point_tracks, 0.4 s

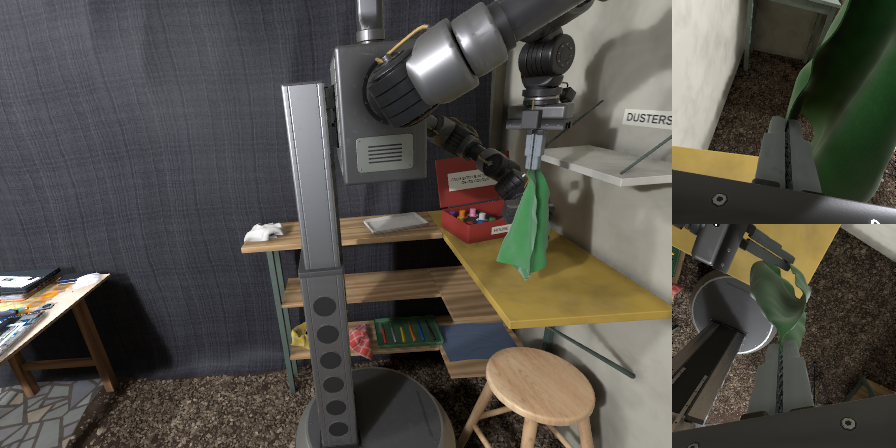R 426 -131 748, 8 93 36, 64 22 -73, 2. L 502 30 842, -3 67 -74, -99 6 9, 2. Base. Camera 548, -8 -93 -36
0: (539.2, 103.8, 0.705)
1: (526.9, 161.8, 0.756)
2: (537.6, 162.7, 0.740)
10: (522.9, 204.2, 0.931)
11: (536.5, 235.7, 0.843)
12: (545.9, 235.2, 0.841)
base: (0.000, 0.000, 0.000)

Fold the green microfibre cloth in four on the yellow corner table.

0: (539.2, 103.7, 0.705)
1: (526.9, 161.8, 0.756)
2: (537.5, 162.7, 0.740)
10: (522.9, 204.2, 0.931)
11: (536.8, 235.6, 0.843)
12: (545.5, 235.1, 0.841)
